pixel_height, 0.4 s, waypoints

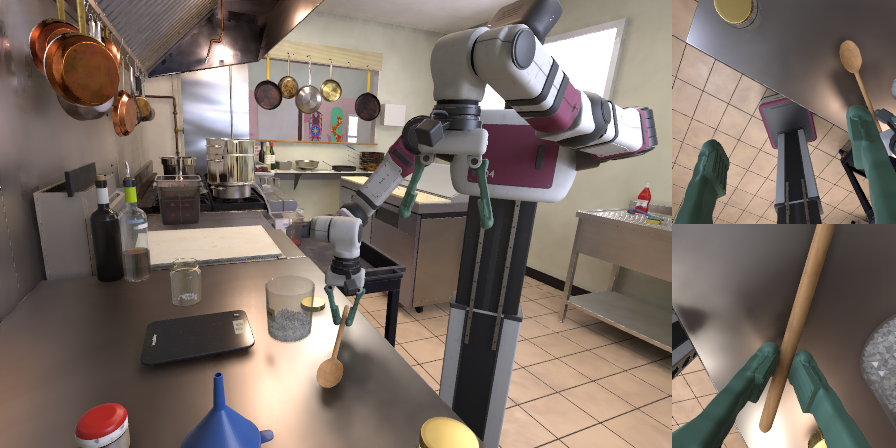R 35 419 771, 1 100 -2, -99 1 15, 11. L 162 107 515, 0 100 0, -92 0 39, 100. Camera 456, 1 24 97, 100 -4 0

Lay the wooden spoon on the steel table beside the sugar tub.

R342325018499499501517 L443213350
